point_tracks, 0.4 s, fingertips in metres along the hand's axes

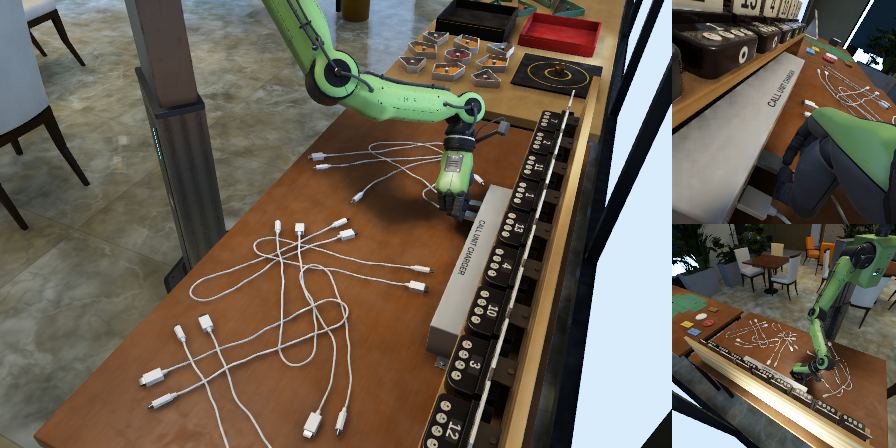R 265 -15 1112, 18 83 54, -45 55 -70, 0, tips 17 37 105, 19 55 107, 6 43 68, -10 40 60. Base. Camera 1536, 1 -76 -65
0: (457.3, 165.9, 1.047)
1: (461.8, 213.5, 1.119)
2: (459.1, 218.7, 1.105)
3 thumb: (0.017, 0.037, 0.105)
4 index: (0.019, 0.055, 0.107)
5 middle: (0.006, 0.043, 0.068)
6 ring: (-0.010, 0.040, 0.060)
base: (0.000, 0.000, 0.000)

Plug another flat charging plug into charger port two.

0: (457.6, 165.6, 1.046)
1: (462.3, 213.2, 1.118)
2: (459.7, 218.4, 1.104)
3 thumb: (0.017, 0.036, 0.105)
4 index: (0.019, 0.056, 0.107)
